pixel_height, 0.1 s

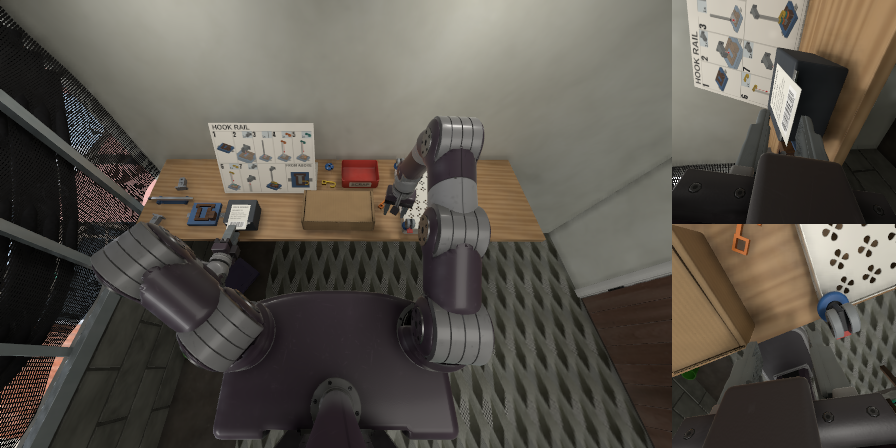R 218 766 491, -1 100 0, 97 1 -23, 50. L -388 813 432, 1 26 97, 1 97 -26, 30. Base. Head 0 60. Camera 905, 0 87 50, 100 0 0

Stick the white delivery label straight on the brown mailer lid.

R393211139500500500501 L234227088500499500500 B500500500
